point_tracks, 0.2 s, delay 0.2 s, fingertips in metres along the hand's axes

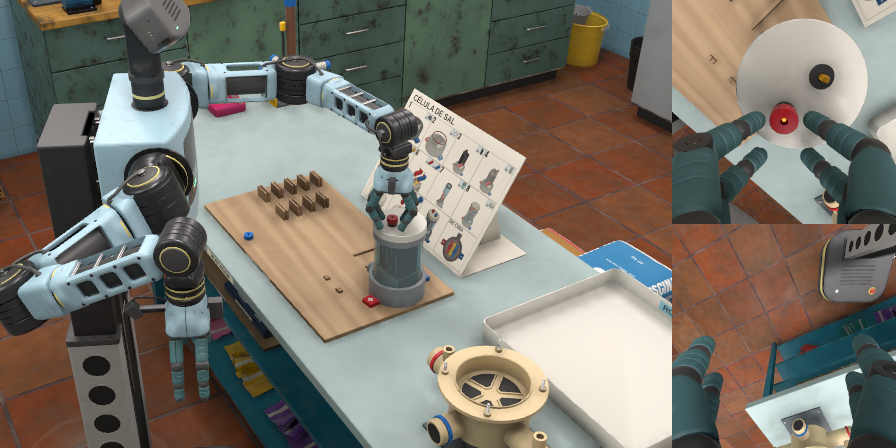R -224 219 1395, 0 84 54, -10 -53 84, 112, tips 19 -66 131, 19 66 131, -19 66 131, -19 -66 131. L 121 -8 1926, -1 85 53, 99 8 -12, 31, tips 19 24 131, 19 -23 131, -19 -23 131, -19 23 131. Base. Camera 1248, 0 -85 -53
0: (185.6, 301.6, 1.330)
1: (190.7, 391.6, 1.339)
2: (193.7, 335.7, 1.450)
3 thumb: (0.019, -0.066, 0.131)
4 index: (0.019, 0.066, 0.131)
5 middle: (-0.019, 0.066, 0.131)
6 ring: (-0.019, -0.066, 0.131)
10: (393.0, 170.5, 1.862)
11: (402.4, 220.1, 1.923)
12: (379.0, 218.1, 1.929)
13 thumb: (0.019, 0.024, 0.131)
14 index: (0.019, -0.023, 0.131)
15 middle: (-0.019, -0.023, 0.131)
16 ring: (-0.019, 0.023, 0.131)
base: (0.000, 0.000, 0.000)

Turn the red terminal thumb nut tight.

0: (185.4, 301.5, 1.331)
1: (190.6, 391.5, 1.339)
2: (193.6, 335.7, 1.450)
10: (401.2, 168.9, 1.868)
11: (405.0, 212.4, 1.950)
12: (392.8, 222.5, 1.915)
16 ring: (-0.019, 0.024, 0.131)
